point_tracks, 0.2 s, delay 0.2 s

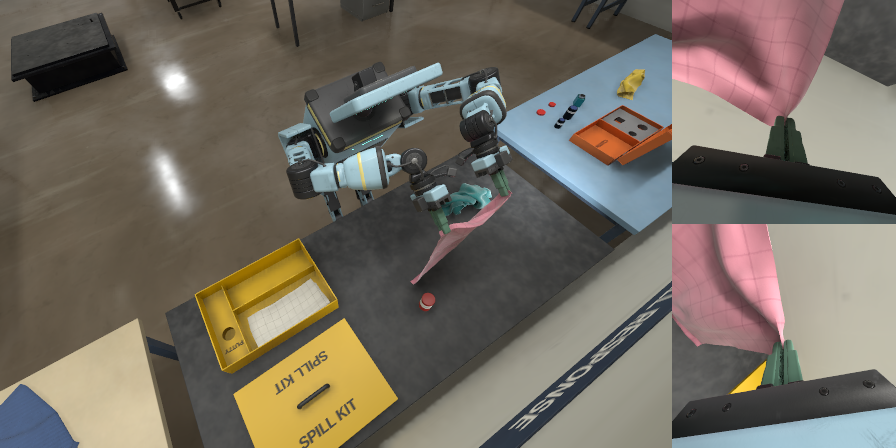R 301 14 835, 46 88 12, 25 0 -97, 3. L 498 -96 886, 45 89 10, 80 -45 39, 2. Base. Camera 1973, -6 -53 -85
0: (425.3, 189.4, 0.821)
1: (441.0, 228.0, 0.846)
2: (445.9, 228.2, 0.824)
10: (487.7, 153.3, 0.874)
11: (506.1, 188.8, 0.890)
12: (501.6, 192.0, 0.881)
base: (0.000, 0.000, 0.000)

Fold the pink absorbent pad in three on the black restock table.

0: (419.8, 204.9, 0.877)
1: (431.6, 239.8, 0.916)
2: (436.4, 241.0, 0.893)
10: (479.3, 169.8, 0.929)
11: (493.5, 202.9, 0.960)
12: (489.1, 206.2, 0.951)
